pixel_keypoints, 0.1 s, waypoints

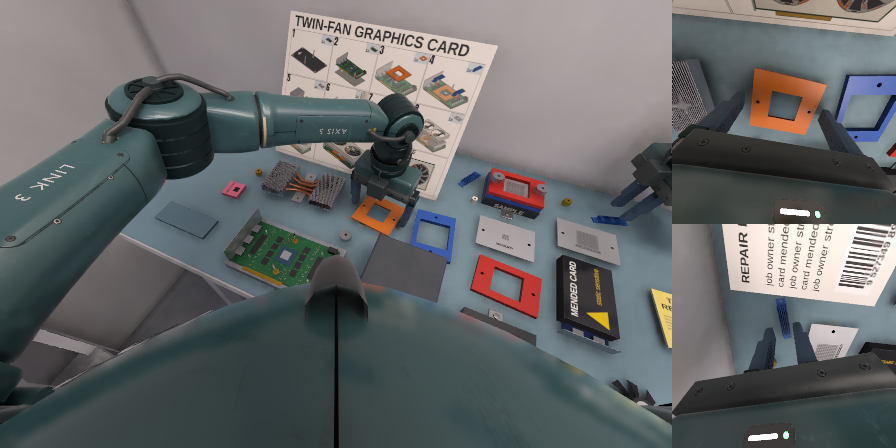R 583 -31 552, 1 58 82, -9 81 -58, 26. L 92 -32 578, 0 58 81, 84 44 -32, 104. Base. Head 0 54. Camera 475, 0 -58 -81

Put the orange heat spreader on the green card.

R846408499780463499792489498 L551415508568497507517460507 B500500500 E498500
